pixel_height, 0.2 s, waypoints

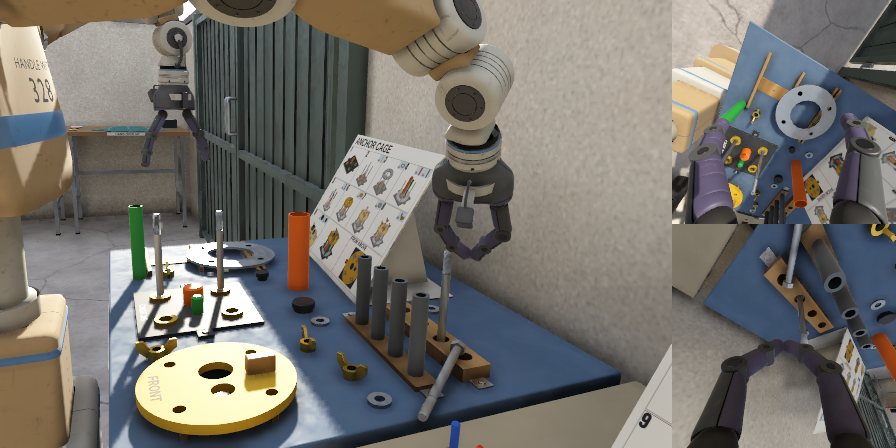R 182 196 672, 18 87 47, -94 0 35, 0, tips 0 -8 147, 0 6 147. L -329 146 1128, 0 100 0, 61 0 79, 126, tips 0 75 146, 0 -74 147. Base. Camera 367, 1 24 97, 100 -3 0

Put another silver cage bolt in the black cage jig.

R463219210499493501500t500512494i500482491 L176156221 B500500500
